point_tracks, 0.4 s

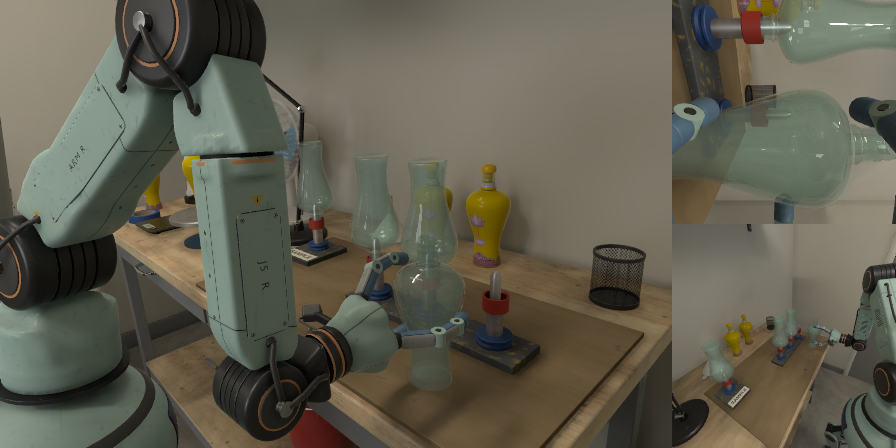R 112 108 607, 75 -24 62, 28 -74 -62, 110, tips 0 -63 146, 55 31 146, -55 32 146. Base. Camera 419, -7 -95 -29
0: (353.4, 338.3, 0.533)
1: (400.1, 331.5, 0.647)
2: (438.0, 271.0, 0.567)
3: (0.000, -0.063, 0.146)
4: (0.055, 0.031, 0.146)
5: (-0.055, 0.032, 0.146)
base: (0.000, 0.000, 0.000)

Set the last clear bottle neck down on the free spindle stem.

0: (360.7, 333.9, 0.540)
1: (410.2, 321.2, 0.644)
2: (438.5, 276.6, 0.584)
3: (0.000, -0.047, 0.147)
4: (0.032, 0.018, 0.145)
5: (-0.032, 0.018, 0.145)
